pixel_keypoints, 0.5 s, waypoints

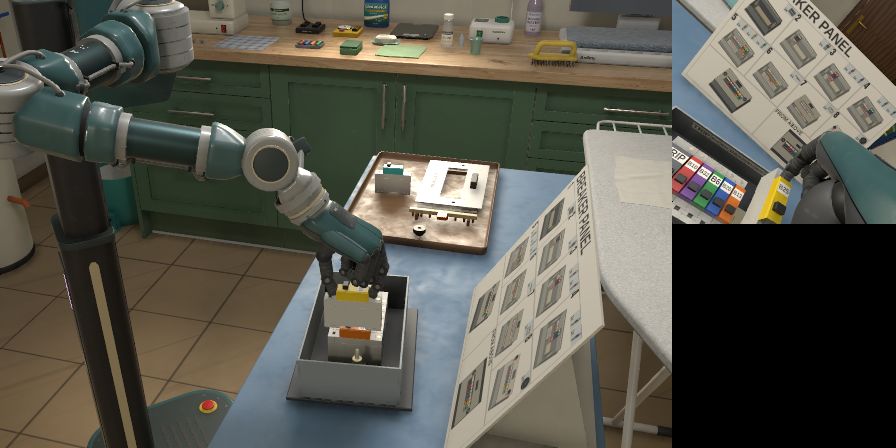R 25 89 940, 1 88 48, 99 6 -13, 26, tips 15 18 124, 15 72 125, 6 45 63, -10 43 56, -22 41 51. Base. Camera 695, -1 -88 -48

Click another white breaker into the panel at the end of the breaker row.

R519512519507620518528623520t501518497i502484496m500500500r500500500l501500500 B500500500
